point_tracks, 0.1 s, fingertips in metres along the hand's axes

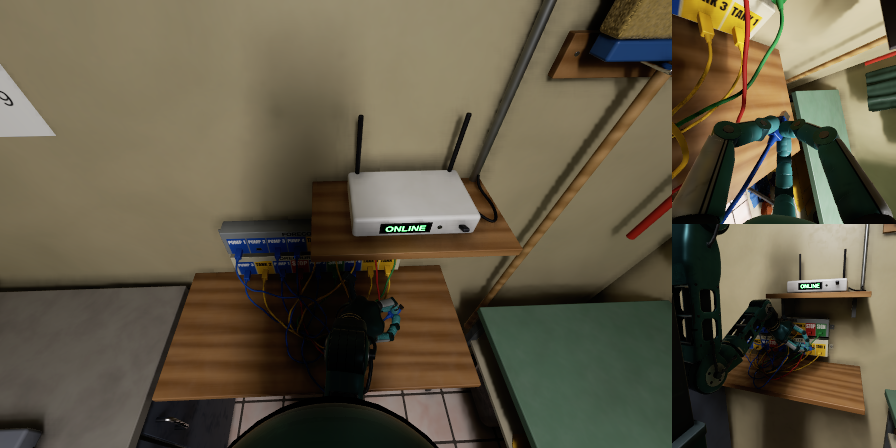R 134 205 677, 71 4 70, 69 15 -71, 5, tips 0 -15 151, 2 1 150, -14 8 151. Base. Camera 1678, 0 -68 -73
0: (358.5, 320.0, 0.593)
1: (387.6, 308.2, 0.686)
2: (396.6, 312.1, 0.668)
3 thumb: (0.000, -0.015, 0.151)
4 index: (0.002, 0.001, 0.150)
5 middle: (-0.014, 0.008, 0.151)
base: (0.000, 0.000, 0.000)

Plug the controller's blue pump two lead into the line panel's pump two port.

0: (335.8, 315.4, 0.578)
1: (369.5, 300.6, 0.669)
2: (376.4, 303.4, 0.655)
3 thumb: (-0.001, 0.000, 0.143)
4 index: (-0.006, -0.004, 0.144)
5 middle: (0.002, -0.006, 0.140)
